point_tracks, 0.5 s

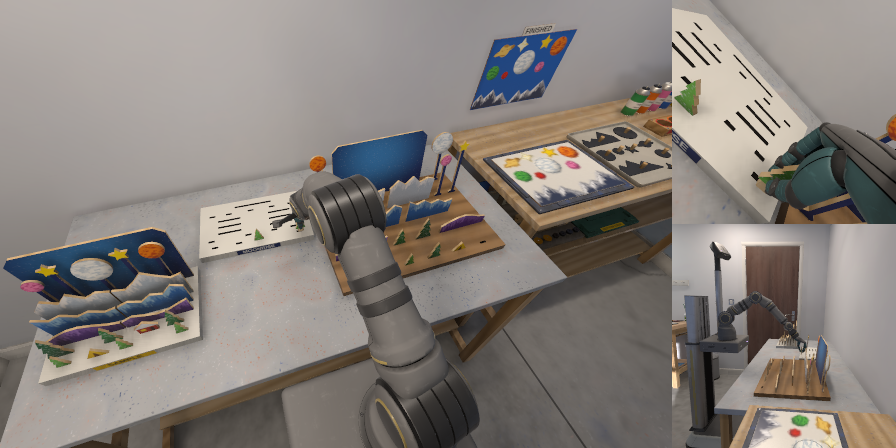R -108 -1 913, 0 66 75, -26 -72 64, 2, tips 12 31 104, 18 45 106, 4 47 105. Base. Head -18 49. Camera 760, 0 -66 -75
0: (294.7, 193.2, 0.822)
1: (299.4, 225.5, 0.905)
2: (298.0, 220.1, 0.920)
3: (0.012, 0.031, 0.104)
4: (0.018, 0.045, 0.106)
5: (0.004, 0.047, 0.105)
base: (0.000, 0.000, 0.000)
head: (-0.314, 0.855)

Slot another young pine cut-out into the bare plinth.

0: (293.2, 193.4, 0.838)
1: (297.8, 224.5, 0.922)
2: (296.6, 219.7, 0.935)
3: (0.013, 0.038, 0.102)
4: (0.017, 0.040, 0.104)
5: (0.004, 0.045, 0.104)
